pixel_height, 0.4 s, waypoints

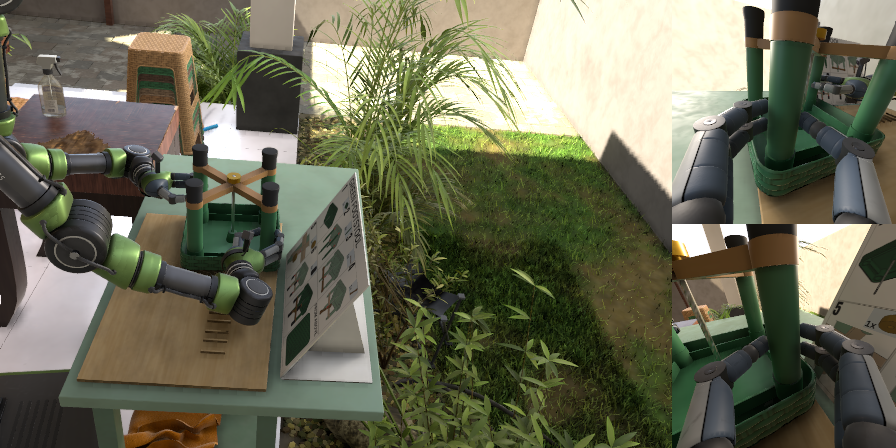R -75 852 1193, 35 1 94, 94 1 -35, 28, tips 0 -23 144, 12 23 146, -12 23 146. L -260 852 1349, 95 -2 -31, -31 -1 -95, 29, tips 0 23 144, 12 -23 146, -12 -23 146. Base. Camera 950, 6 56 83, 99 -10 0

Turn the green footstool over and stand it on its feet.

R264215153476512522485t500531485i500476491m500475490 L203171152476513522485t500471486i500523491m500523491 B500500500
